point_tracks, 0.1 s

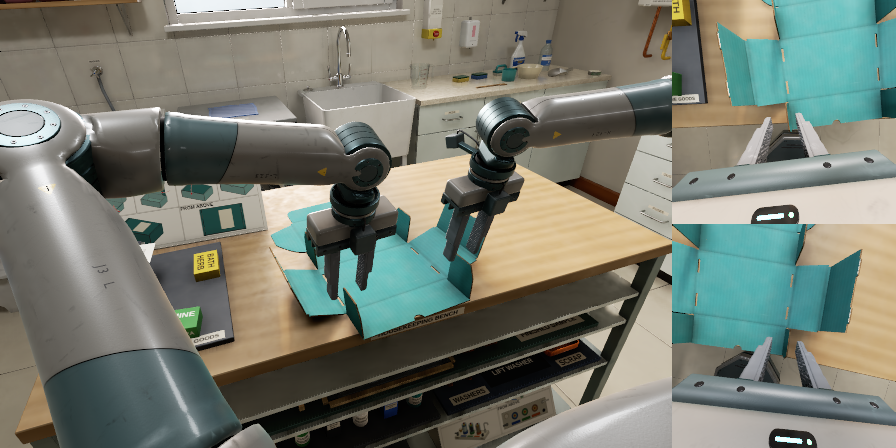R 242 49 753, -4 75 66, 92 -24 32, 44. L 19 107 673, -4 75 66, 91 -24 32, 44. Base. Camera 539, -5 -86 -51
0: (478.1, 199.4, 0.674)
1: (446.8, 252.6, 0.743)
2: (473.8, 244.1, 0.764)
10: (350.3, 234.2, 0.593)
11: (362.4, 279.5, 0.683)
12: (329.0, 290.4, 0.662)
base: (0.000, 0.000, 0.000)

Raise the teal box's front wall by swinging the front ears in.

0: (478.6, 211.2, 0.681)
1: (445.1, 259.9, 0.755)
2: (471.7, 251.2, 0.776)
10: (354.0, 246.2, 0.600)
11: (363.6, 286.0, 0.696)
12: (330.8, 296.9, 0.675)
